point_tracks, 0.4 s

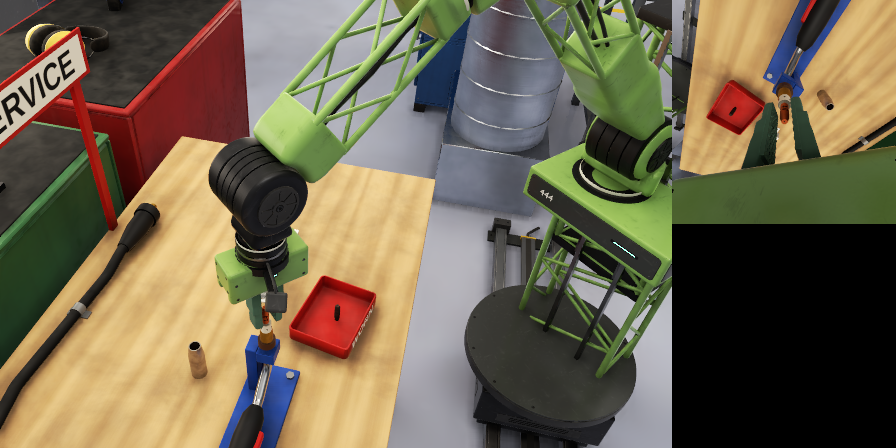R -99 137 851, -4 75 66, -85 33 -41, 19. Camera 841, 4 -75 -66
0: (261.5, 260.1, 0.772)
1: (277.5, 314.6, 0.859)
2: (252.7, 325.5, 0.843)

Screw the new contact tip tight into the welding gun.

0: (261.1, 260.4, 0.772)
1: (270.7, 310.2, 0.866)
2: (258.8, 330.3, 0.838)
